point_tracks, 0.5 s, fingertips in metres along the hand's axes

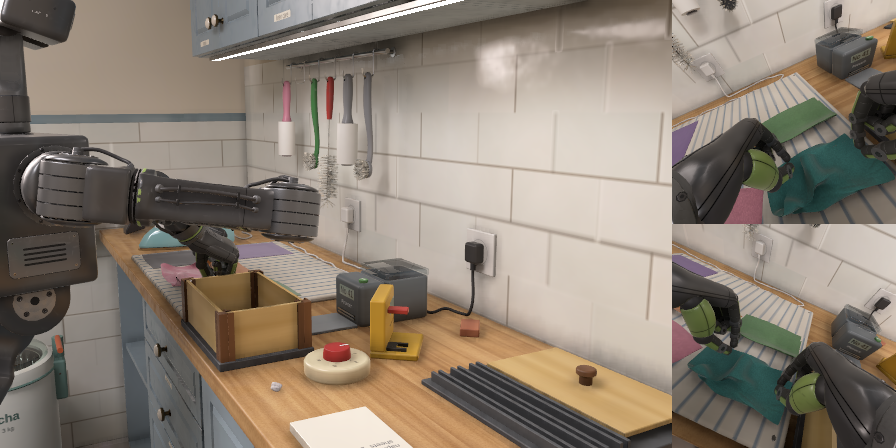R -246 121 1341, -12 89 43, 90 -9 44, 0, tips 16 41 122, 17 53 123, 6 44 69, -9 40 61, -20 40 55. L -269 105 1454, 14 98 -11, -90 8 -43, 0, tips 15 -38 123, 16 -55 124, 6 -44 73, -10 -40 65, -21 -39 58. Base. Camera 406, -1 -99 -17
0: (217.2, 229.8, 1.289)
1: (209.7, 282.7, 1.337)
2: (219.3, 281.5, 1.346)
3 thumb: (0.016, 0.041, 0.122)
4 index: (0.017, 0.053, 0.123)
5 middle: (0.006, 0.044, 0.069)
6 ring: (-0.009, 0.040, 0.061)
7 little: (-0.020, 0.040, 0.055)
10: (206.6, 217.2, 1.468)
11: (208.7, 271.0, 1.450)
12: (217.6, 270.0, 1.459)
13 thumb: (0.015, -0.038, 0.123)
14 index: (0.016, -0.055, 0.124)
15 middle: (0.006, -0.044, 0.073)
16 ring: (-0.010, -0.040, 0.065)
17 little: (-0.021, -0.039, 0.058)
base: (0.000, 0.000, 0.000)

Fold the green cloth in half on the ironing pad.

0: (214.7, 242.8, 1.290)
1: (207.0, 295.2, 1.338)
2: (216.6, 294.0, 1.346)
3 thumb: (0.016, 0.052, 0.118)
4 index: (0.018, 0.043, 0.119)
5 middle: (0.006, 0.045, 0.065)
6 ring: (-0.010, 0.042, 0.058)
7 little: (-0.021, 0.041, 0.052)
10: (205.3, 226.5, 1.467)
11: (207.4, 280.4, 1.449)
12: (216.2, 279.4, 1.458)
13 thumb: (0.016, -0.037, 0.124)
14 index: (0.016, -0.056, 0.125)
15 middle: (0.006, -0.043, 0.074)
16 ring: (-0.010, -0.040, 0.066)
17 little: (-0.022, -0.039, 0.059)
